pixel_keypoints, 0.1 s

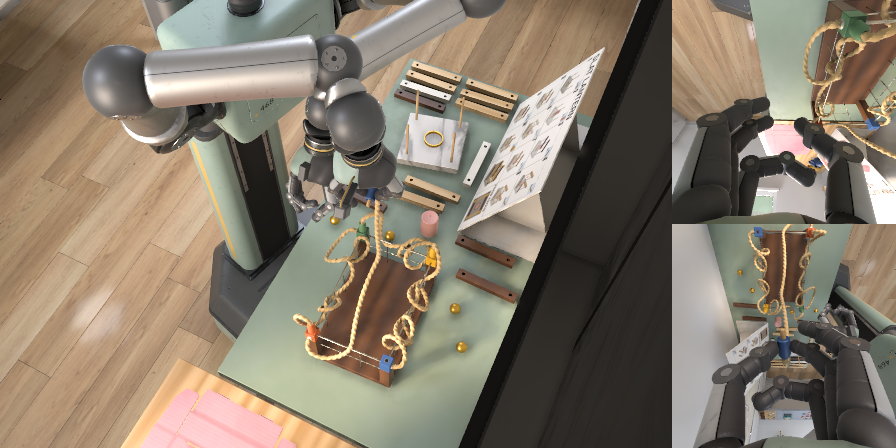R 56 -51 1145, 13 35 93, -94 -25 23, 10, tips 0 -15 145, 23 24 147, 0 13 147, -23 -21 97. L -56 -28 1448, -16 78 61, 84 43 -32, 23, tips 0 21 144, 23 -25 146, 0 -20 147, -23 22 97. Base. Camera 1442, -6 -52 -85

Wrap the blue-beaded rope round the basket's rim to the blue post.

R527402500540453501528448499t500509497i500500499m500488496r500500501 L480404500479484501464472499t500500500i500500500m500500500r500500501 B500500500
